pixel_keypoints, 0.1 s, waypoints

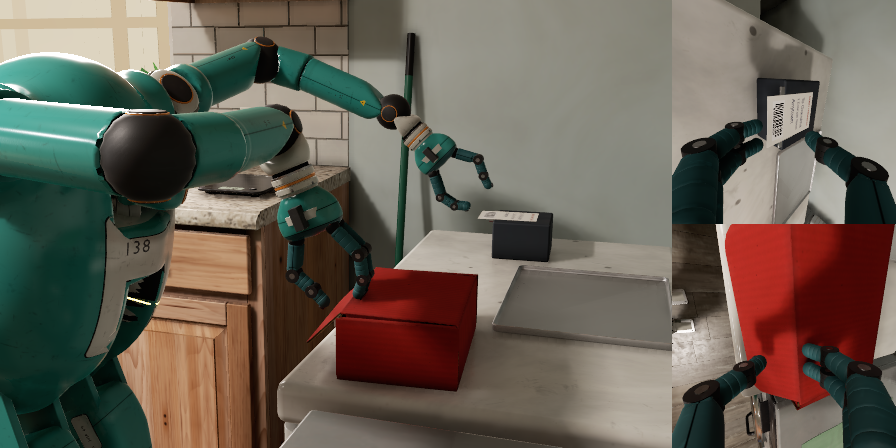R 5 92 1114, 37 92 11, 88 -31 -35, 39, tips 0 -28 145, 12 28 147, -12 28 147. L 281 -62 1656, 70 71 -6, 65 -67 -36, 46, tips 0 32 146, 12 -31 146, -12 -30 146. Base. Camera 435, -1 -97 -23

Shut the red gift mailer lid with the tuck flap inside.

R471456494493585491528563493t500500500i500498500m500495500 L595391500647438500626468499t500499500i500500500m500500500 B500500500
